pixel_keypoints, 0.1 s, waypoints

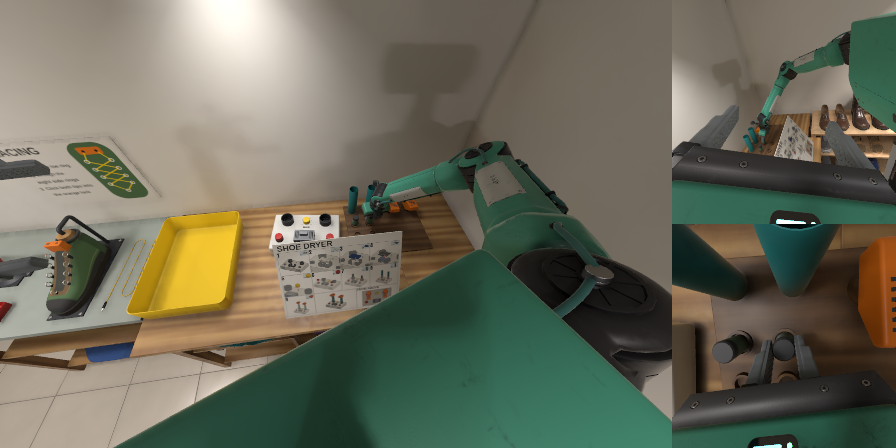R 161 -35 1038, -7 35 93, 97 -20 15, 27. L -352 -12 256, 93 -22 31, 30 92 -25, 110. Base. Head -27 52. Camera 858, 0 -61 -79

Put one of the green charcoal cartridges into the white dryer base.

R540471500530489500537486498 L091521499191566500196411499 B500500500 E501499
